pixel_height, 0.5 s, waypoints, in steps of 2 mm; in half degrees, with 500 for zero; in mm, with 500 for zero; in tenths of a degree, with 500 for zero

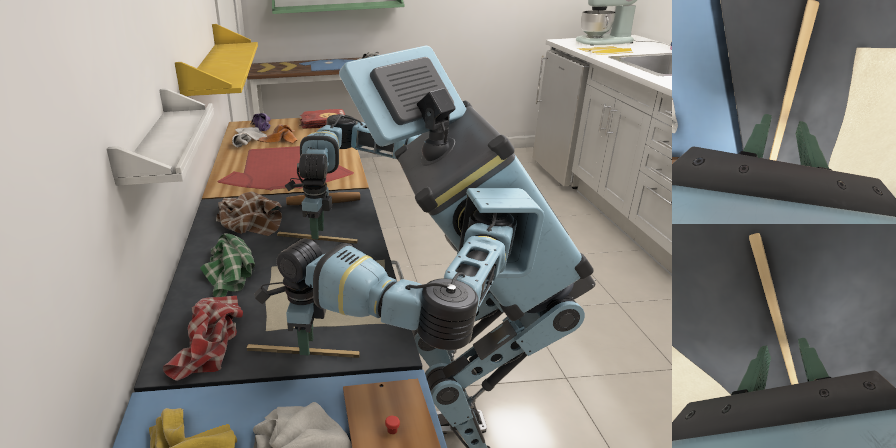R -87 771 1432, 0 100 2, 27 -2 96, 40. L -96 773 926, 0 100 0, 14 0 99, 36. Base. Camera 1600, -2 46 89, 100 4 0

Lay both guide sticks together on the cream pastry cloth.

R317233410500500500500 L306345410
